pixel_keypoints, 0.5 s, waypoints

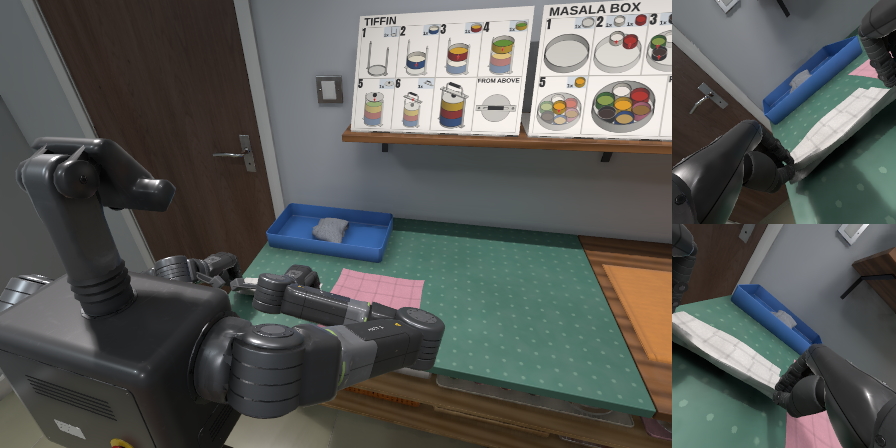R -93 186 950, 15 63 76, 25 -77 59, 0, tips 15 35 125, 18 48 125, 4 48 126, -13 48 122, -27 49 110. L -283 163 1008, 19 64 74, -37 75 -55, 0, tips 16 -37 124, 21 -50 126, 3 -45 125, -12 -47 122, -27 -49 110. Base. Camera 1509, -7 -83 -55

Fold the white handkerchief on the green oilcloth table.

R449592491459633487462624488t503522492i501489495m501494497r500500500l500500500 L379572490395613489398603490t501483494i499513495m501504498l499501500 B500500500
